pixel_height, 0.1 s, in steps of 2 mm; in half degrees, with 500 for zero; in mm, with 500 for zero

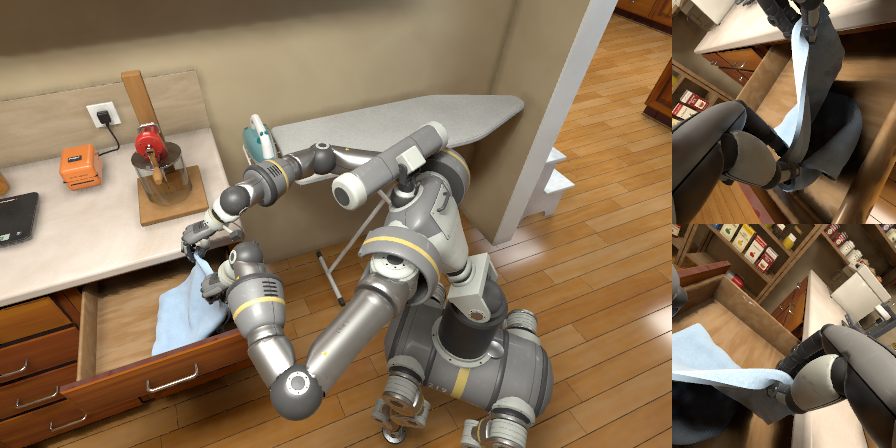R -376 820 697, -20 98 -7, -93 -21 -32, 0, tips 15 34 104, 18 47 106, 3 44 104, -10 41 102, -23 42 92. L -298 860 595, -1 100 0, 100 1 -6, 0, tips 12 -33 105, 14 -45 105, 6 -38 53, -9 -36 47, -18 -35 42. Camera 1768, 0 71 71, 100 0 0

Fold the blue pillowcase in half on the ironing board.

R195256474t500518491i499488495m500497499l500500500 L219296455t503478490i504520490m500500500r500499499l501501501
